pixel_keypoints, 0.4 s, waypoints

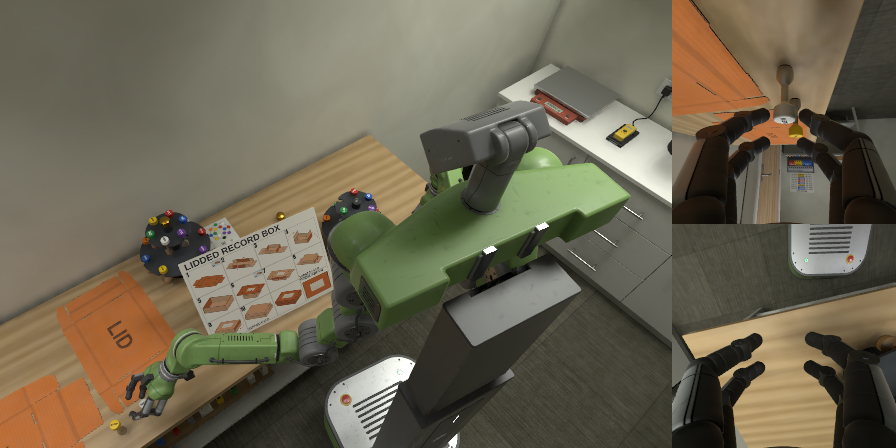R 311 -10 1532, -4 61 79, -89 34 -31, 46, tips 18 -31 146, 18 31 147, -18 31 147, -18 -31 147. L -514 467 1188, -66 67 35, 44 72 -54, 31, tips 19 23 146, 18 -24 146, -18 -24 146, -18 24 146. Base. Camera 1324, 4 -61 -79

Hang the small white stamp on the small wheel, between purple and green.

R599459500600488501582500499t500500500i500500500m500500500r500500500 L327727497304772503302759491t500481494i500526491m500526491r500475491 B500500500
